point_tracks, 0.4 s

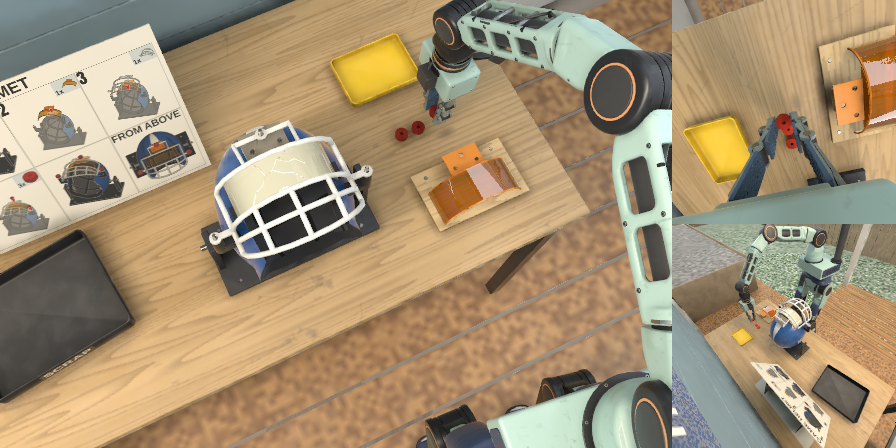R 186 -215 1325, -1 31 95, 43 86 -28, 24. Base. Camera 1976, 0 -31 -95
0: (445.0, 74.5, 1.212)
1: (429.7, 98.0, 1.332)
2: (440.7, 117.2, 1.319)
base: (0.000, 0.000, 0.000)

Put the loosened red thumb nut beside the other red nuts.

0: (444.3, 85.3, 1.248)
1: (432.4, 112.0, 1.365)
2: (437.3, 120.6, 1.360)
